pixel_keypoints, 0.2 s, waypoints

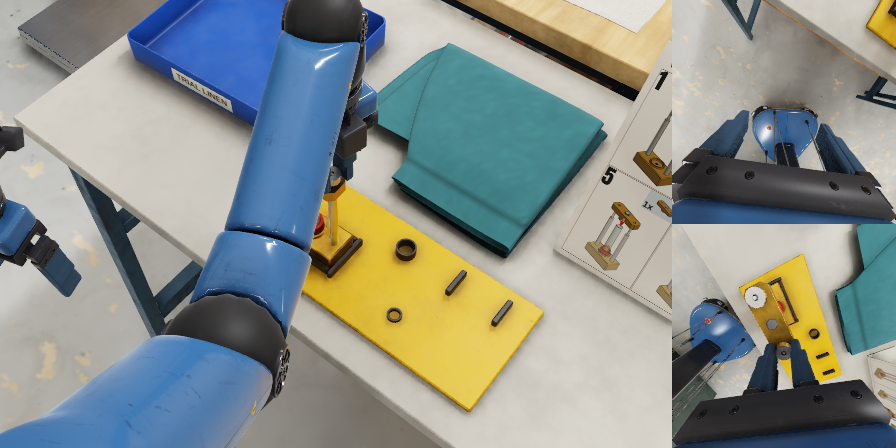R -5 -59 916, 2 56 83, 80 -51 32, 21. L -350 50 916, 13 52 85, 91 28 -31, 94. Base. Camera 912, -2 -56 -83

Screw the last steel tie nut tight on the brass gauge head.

R491316502471433503516412500 L147481500 B500500500
